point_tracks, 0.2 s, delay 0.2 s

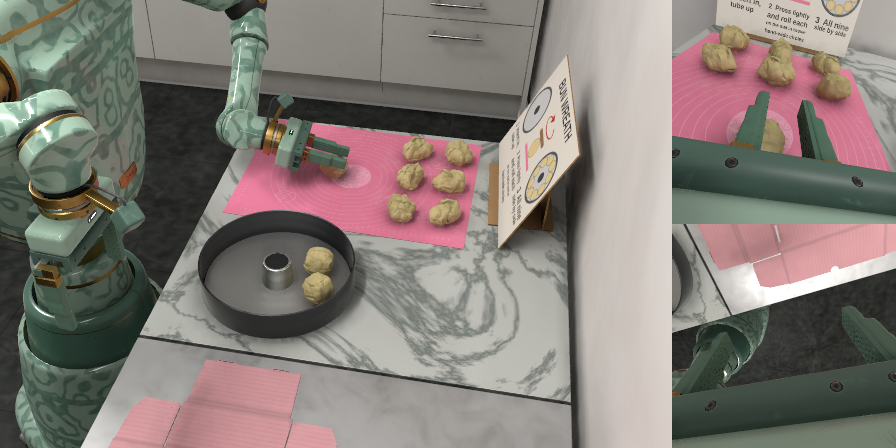R -287 70 941, 1 77 64, -26 62 -74, 110. L 11 -132 1571, 96 26 1, -16 63 -76, 30. Base. Camera 964, 0 -77 -64
0: (68.3, 202.3, 0.864)
1: (116.2, 246.5, 0.989)
2: (62.6, 321.6, 0.893)
10: (281.5, 139.6, 1.569)
11: (338.5, 163.1, 1.552)
12: (342.5, 148.6, 1.590)
base: (0.000, 0.000, 0.000)

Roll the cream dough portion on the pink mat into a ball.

0: (68.3, 202.5, 0.864)
1: (116.1, 246.7, 0.989)
2: (62.6, 321.8, 0.893)
10: (296.2, 148.6, 1.586)
11: (352.7, 172.2, 1.568)
12: (356.3, 157.7, 1.606)
